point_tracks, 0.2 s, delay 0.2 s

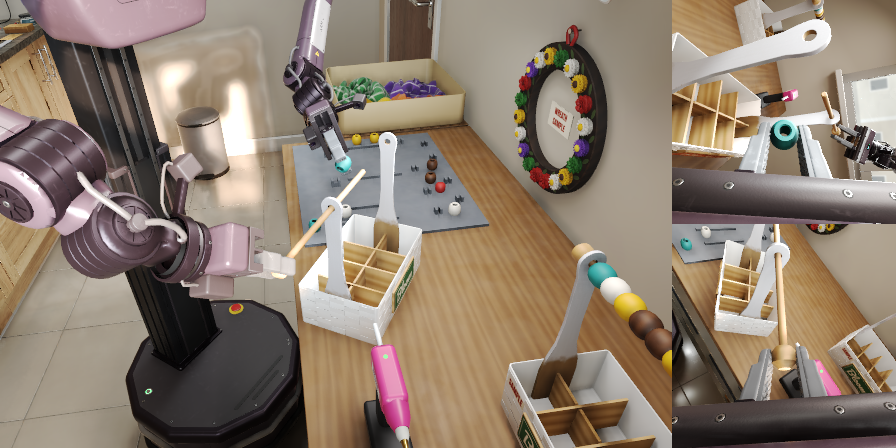R -74 54 600, 62 21 76, 78 -19 -59, 23. L 11 -115 906, 30 73 -61, -29 -55 -79, 27. Base. Camera 656, -5 -82 -57
0: (193.2, 251.0, 0.509)
1: (262.7, 269.2, 0.613)
2: (287.9, 264.4, 0.587)
10: (322.9, 122.3, 0.980)
11: (337.6, 152.9, 0.888)
12: (344.5, 169.1, 0.925)
base: (0.000, 0.000, 0.000)

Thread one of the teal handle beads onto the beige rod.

0: (192.7, 251.3, 0.509)
1: (265.2, 268.9, 0.609)
2: (284.5, 265.3, 0.590)
10: (322.8, 121.9, 0.914)
11: (348.1, 145.3, 0.817)
12: (345.2, 166.5, 0.844)
